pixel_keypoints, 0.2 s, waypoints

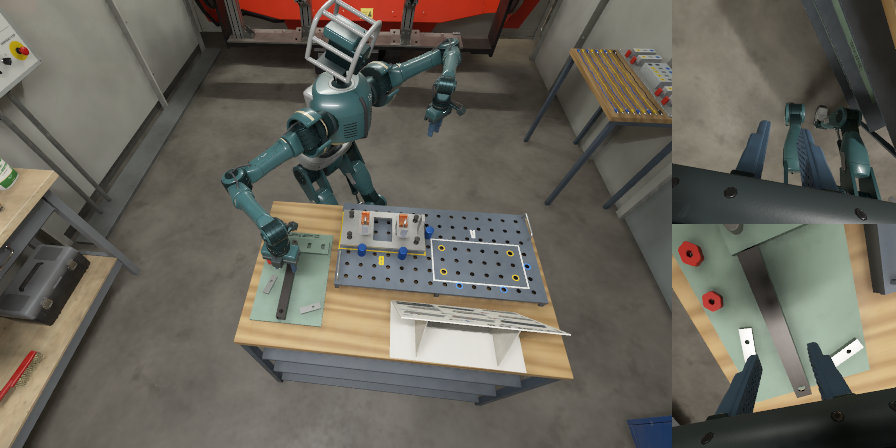R -168 143 1076, 3 57 82, 97 17 -15, 49. L 407 -387 1341, 3 57 82, -76 54 -35, 30. Base. Camera 1915, -3 -57 -82

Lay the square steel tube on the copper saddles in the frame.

R441541507437566504457569508 L602323500592365500600357500 B500500500
